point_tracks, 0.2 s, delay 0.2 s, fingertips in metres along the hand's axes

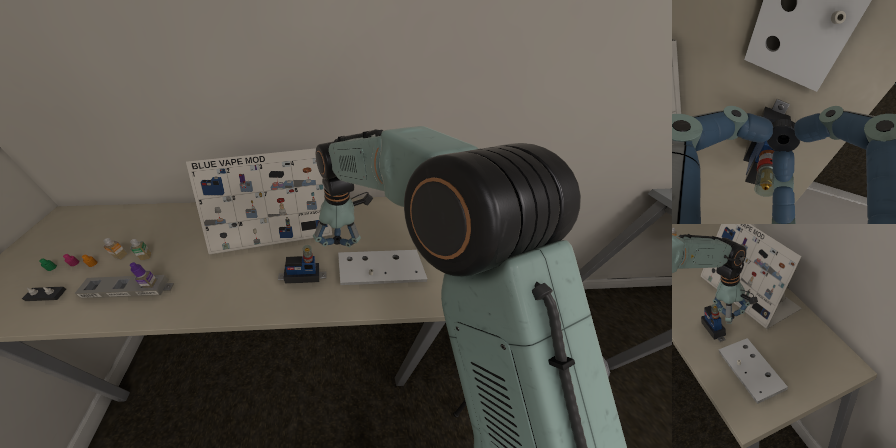R 3 48 692, 0 73 68, -5 68 -73, 20, tips 0 -19 131, 16 9 132, -16 8 131. Camera 1498, 0 -73 -69
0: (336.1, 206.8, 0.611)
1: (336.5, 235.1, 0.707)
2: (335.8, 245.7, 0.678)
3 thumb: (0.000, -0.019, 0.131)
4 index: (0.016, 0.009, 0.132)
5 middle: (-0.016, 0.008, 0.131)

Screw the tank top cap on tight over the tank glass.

0: (304.7, 208.3, 0.590)
1: (307.6, 239.2, 0.681)
2: (309.6, 246.0, 0.663)
3 thumb: (0.000, -0.011, 0.127)
4 index: (0.004, 0.002, 0.124)
5 middle: (-0.004, 0.002, 0.123)
